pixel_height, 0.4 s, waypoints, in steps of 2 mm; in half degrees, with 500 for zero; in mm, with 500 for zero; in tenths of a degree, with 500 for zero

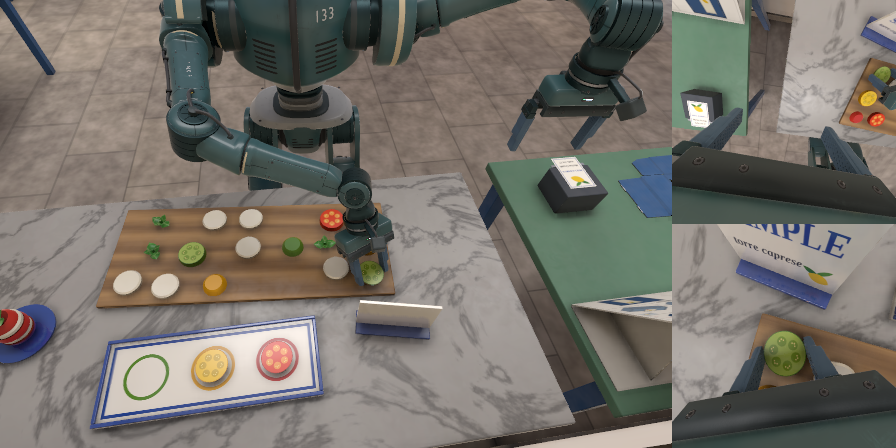R 96 695 366, 23 91 -35, -84 0 -54, 54. L 391 436 497, 0 100 0, -100 0 -6, 110. Base. Camera 1585, 2 82 58, 100 -3 0

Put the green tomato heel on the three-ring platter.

R369256483500502500499 B500500500
